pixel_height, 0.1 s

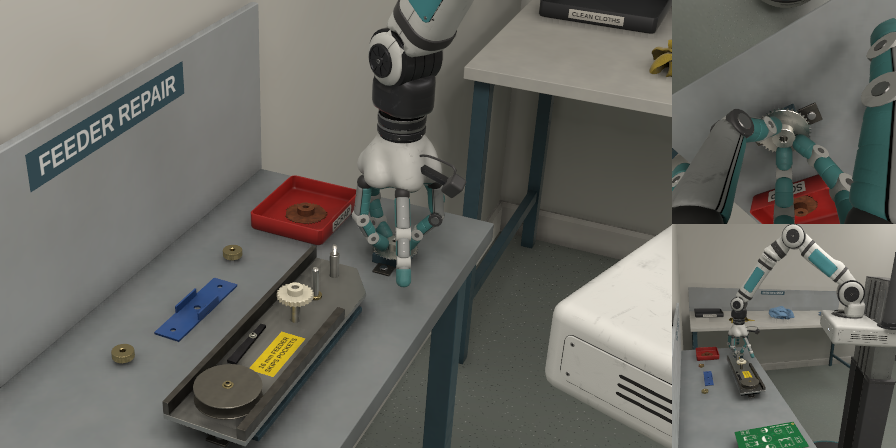R 89 693 1169, 0 100 0, -96 0 28, 19, tips 0 -17 146, 106 -34 135, 10 14 146, -10 15 146, -106 -35 135. Base. Camera 725, 1 50 87, 100 -2 0

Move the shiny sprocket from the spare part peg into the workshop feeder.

R395225049500500500485t500509495i494502505m496494496r504494496l506502505
